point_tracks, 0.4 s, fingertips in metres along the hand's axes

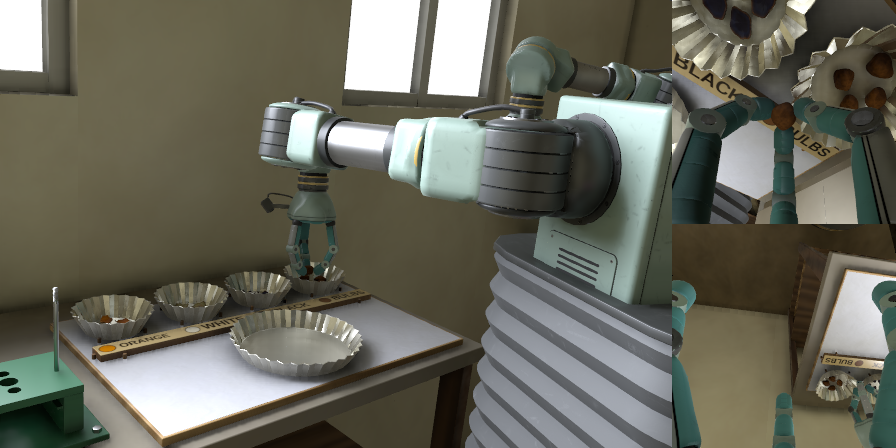R 326 -53 1206, -9 97 24, -94 -1 -33, 142, tips 0 -82 147, 71 41 147, -71 41 147. L -53 84 1268, -5 99 12, -32 -13 94, 18, tips 0 17 146, 15 -9 146, -14 -8 146. Base. Camera 468, 9 -97 -24
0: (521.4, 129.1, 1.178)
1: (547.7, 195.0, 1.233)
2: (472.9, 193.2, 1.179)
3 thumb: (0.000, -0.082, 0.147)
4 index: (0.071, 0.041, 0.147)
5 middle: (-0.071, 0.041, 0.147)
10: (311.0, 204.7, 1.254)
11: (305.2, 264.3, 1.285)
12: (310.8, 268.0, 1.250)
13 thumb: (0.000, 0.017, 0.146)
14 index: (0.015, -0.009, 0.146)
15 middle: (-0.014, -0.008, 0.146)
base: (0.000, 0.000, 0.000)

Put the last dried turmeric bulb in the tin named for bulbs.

0: (521.3, 129.1, 1.178)
1: (547.6, 195.1, 1.233)
2: (472.8, 193.2, 1.179)
10: (317.0, 216.7, 1.316)
11: (313.6, 274.6, 1.337)
12: (317.0, 276.5, 1.315)
13 thumb: (0.000, 0.012, 0.143)
14 index: (0.008, -0.005, 0.143)
15 middle: (-0.008, -0.005, 0.143)
